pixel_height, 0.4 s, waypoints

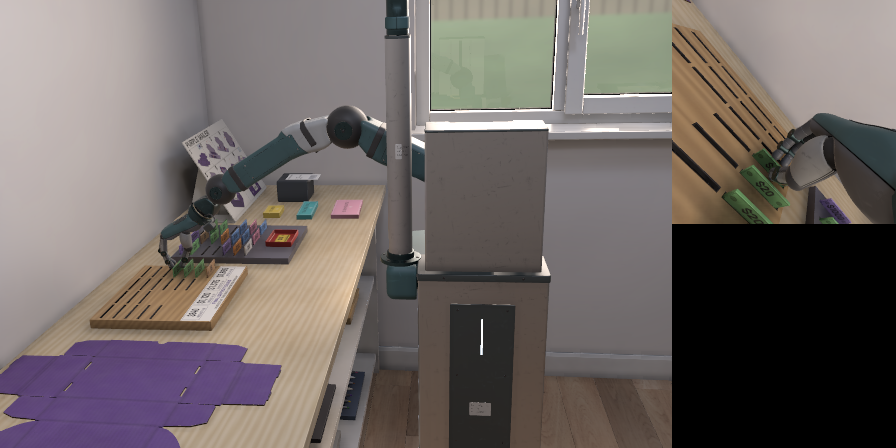R -435 648 1725, -10 99 12, -99 -11 8, 10, tips 15 34 125, 24 59 125, 6 60 125. Base. Camera 698, -1 31 95, 100 4 0

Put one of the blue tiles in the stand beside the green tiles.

R184256074496503504499t500501500i500501500m501499500 B500500500
